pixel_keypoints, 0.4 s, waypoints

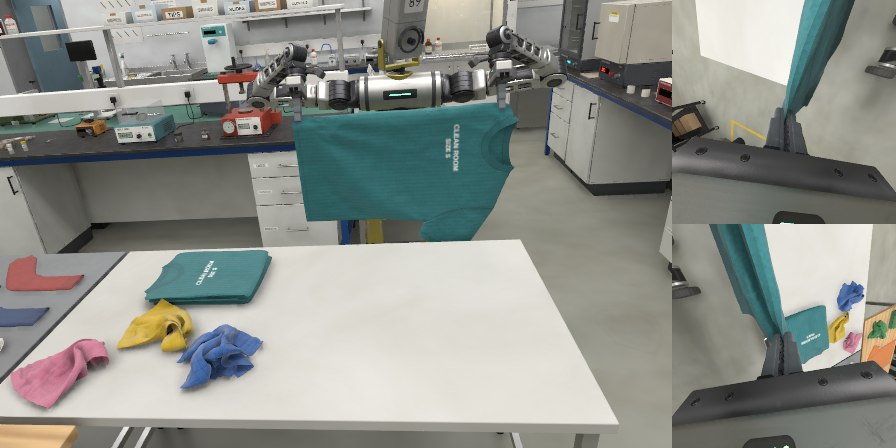R -122 -340 1568, 4 100 0, -12 1 -99, 3. L 507 -362 1491, 4 100 0, 12 0 99, 4. Base. Camera 1571, -8 -90 -42

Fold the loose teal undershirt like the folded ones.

R460286499462343496461342502 L662265500662324497664322503 B570500502
